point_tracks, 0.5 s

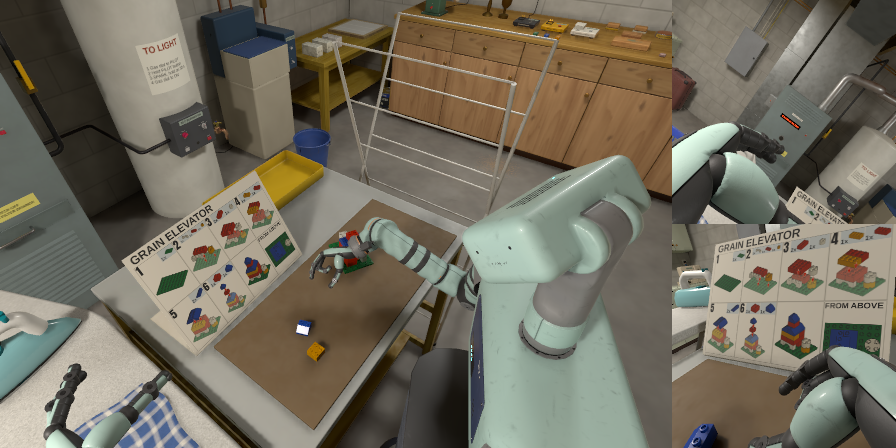R -38 149 1029, -40 91 -8, -86 -34 38, 30, tips 13 10 104, 13 68 106, 5 37 62. L -234 165 414, 7 -57 82, 100 2 -8, 81, tips 13 10 103, 18 -89 104, 3 -89 105. Base. Camera 893, -1 -74 -68
0: (338.5, 237.5, 1.039)
1: (328.8, 282.5, 1.019)
2: (313.0, 275.1, 1.039)
3: (0.013, 0.010, 0.104)
4: (0.013, 0.068, 0.106)
5: (0.005, 0.037, 0.062)
10: (38.4, 508.0, 0.316)
11: (161.8, 378.8, 0.410)
12: (72.7, 374.4, 0.418)
13: (0.013, 0.010, 0.103)
14: (0.018, -0.089, 0.104)
15: (0.003, -0.089, 0.105)
base: (0.000, 0.000, 0.000)

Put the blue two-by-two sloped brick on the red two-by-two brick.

0: (318.6, 257.0, 1.020)
1: (317.4, 304.3, 1.000)
2: (299.3, 299.8, 1.011)
4: (0.013, 0.069, 0.106)
10: (38.9, 507.9, 0.316)
11: (162.3, 378.8, 0.410)
12: (73.3, 374.4, 0.418)
